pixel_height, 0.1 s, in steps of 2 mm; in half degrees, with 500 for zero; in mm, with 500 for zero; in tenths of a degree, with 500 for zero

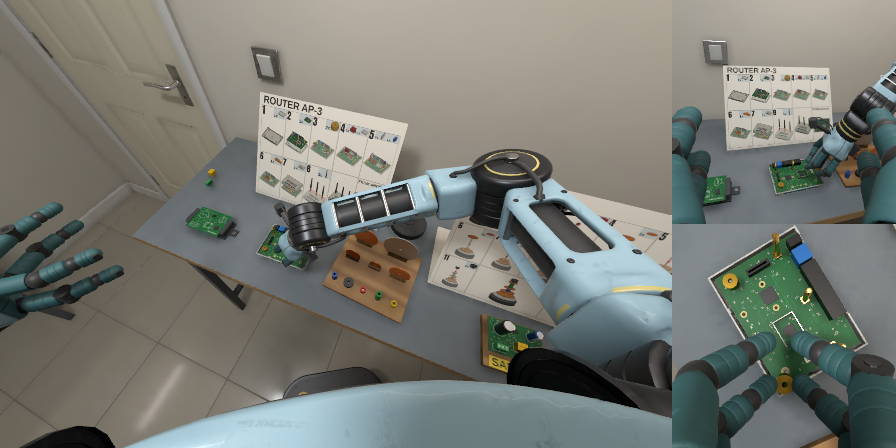R -104 541 307, -27 91 31, 77 1 63, 10, tips 19 -13 131, 19 13 131, -19 14 131, -19 -13 131. L -339 275 168, 59 7 80, 80 -7 -59, 112, tips 19 66 131, 19 -66 131, -19 -66 131, -19 66 131. Base. Camera 1456, 0 81 58, 100 0 0

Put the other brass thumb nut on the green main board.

R295251449501499500501t500500500i500500500m500492497r500508497 L078240590500500500500 B500500500
